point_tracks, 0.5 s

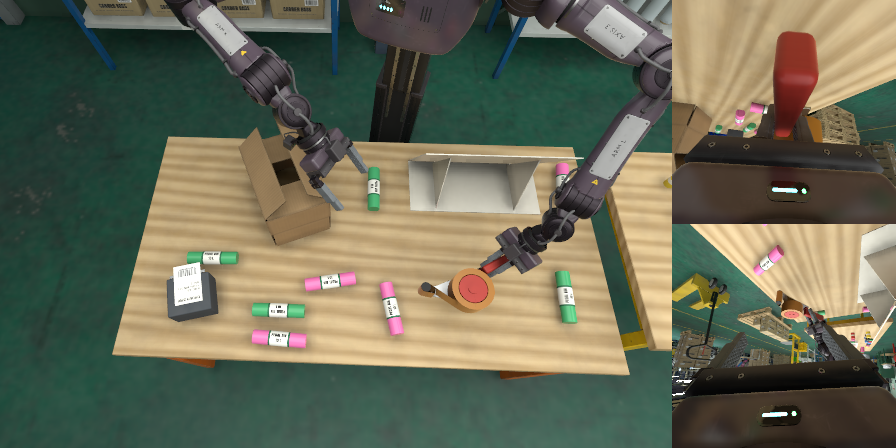R 32 -84 875, 58 67 46, 48 -74 48, 110. L 414 121 1058, -54 57 62, 46 81 -35, 22. Base. Camera 1153, -1 -41 -91
0: (317.2, 144.1, 0.820)
1: (335.4, 206.0, 0.844)
2: (362.3, 165.9, 0.906)
10: (525.5, 243.6, 0.984)
11: (492.8, 274.3, 1.050)
12: (483.5, 261.1, 1.065)
base: (0.000, 0.000, 0.000)

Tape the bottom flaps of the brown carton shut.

0: (310.0, 139.7, 0.824)
1: (328.6, 201.5, 0.847)
2: (356.0, 161.9, 0.909)
10: (521.4, 238.5, 0.980)
11: (486.7, 266.7, 1.049)
12: (482.2, 260.4, 1.056)
base: (-0.051, -0.097, -0.171)
